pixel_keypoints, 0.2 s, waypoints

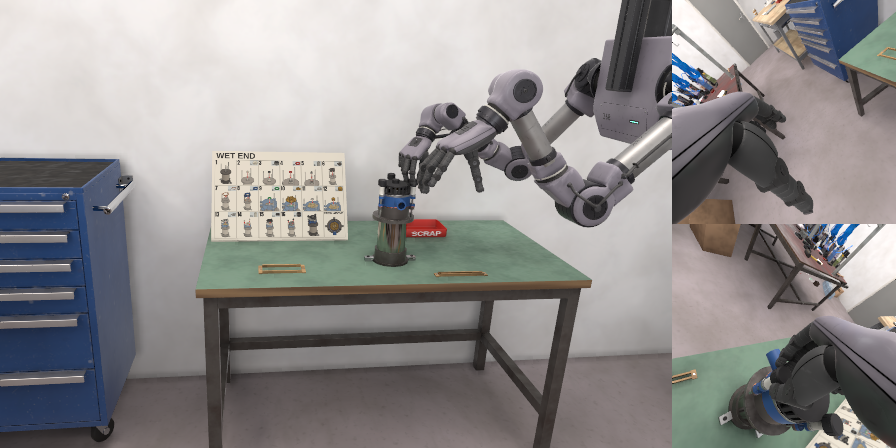R 253 -140 1694, -5 95 32, -67 21 -71, 22, tips 15 28 124, 22 65 125, 5 65 126, -11 40 66, -27 38 59. L 235 -77 1074, -4 95 30, 100 2 7, 96, tips 15 12 123, 26 -105 124, 5 -106 125, -16 -106 122, -40 -102 103. Base. Camera 653, 4 -95 -30

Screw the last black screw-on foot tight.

R581377501578432498577434503t501510497i500496498m500496497r500501497l500500497 L620353500t500500500i500500500m500500500
